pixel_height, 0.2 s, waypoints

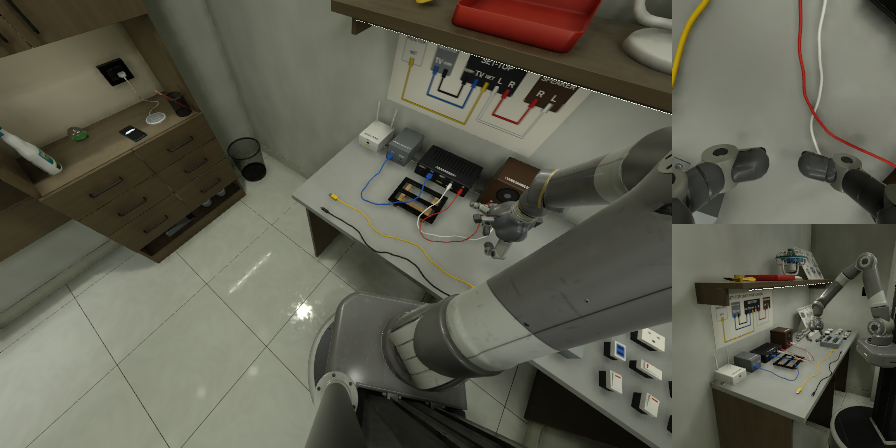R 489 652 332, 7 99 8, 15 -9 99, 23, tips 0 -24 158, 30 124 157, 0 22 160, -30 125 157. Base. Camera 741, 0 86 51, 100 0 0

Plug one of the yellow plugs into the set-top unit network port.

R482267075496546505501t500500500i500500500m500500500r500499501 B501500500
